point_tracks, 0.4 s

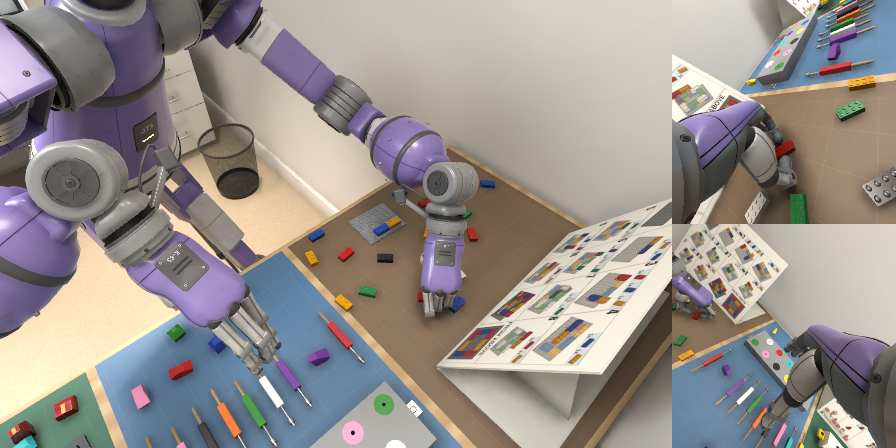R -124 116 478, 4 66 75, 85 37 -37, 96, tips 15 -12 123, 21 106 124, 4 106 125, -13 107 122. L 168 138 746, 3 67 74, 12 -74 66, 14, tips 17 -26 107, 17 -67 108, 6 -44 74, -10 -40 66. Base. Camera 655, -4 -66 -75
0: (201.4, 261.1, 0.389)
1: (194.6, 299.8, 0.500)
2: (268.8, 344.8, 0.457)
3: (0.015, -0.012, 0.123)
4: (0.021, 0.106, 0.124)
5: (0.004, 0.106, 0.125)
6: (-0.013, 0.107, 0.122)
10: (436.1, 258.7, 0.657)
11: (425.8, 289.8, 0.757)
12: (426.3, 305.8, 0.735)
13: (0.017, -0.026, 0.107)
14: (0.017, -0.067, 0.108)
15: (0.006, -0.044, 0.074)
16: (-0.010, -0.040, 0.066)
base: (0.000, 0.000, 0.000)

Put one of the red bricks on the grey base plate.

0: (201.5, 261.1, 0.389)
1: (194.6, 299.8, 0.500)
2: (268.9, 344.7, 0.457)
10: (436.1, 259.5, 0.659)
11: (426.0, 292.2, 0.757)
12: (426.3, 304.6, 0.739)
13: (0.017, -0.030, 0.106)
14: (0.018, -0.059, 0.108)
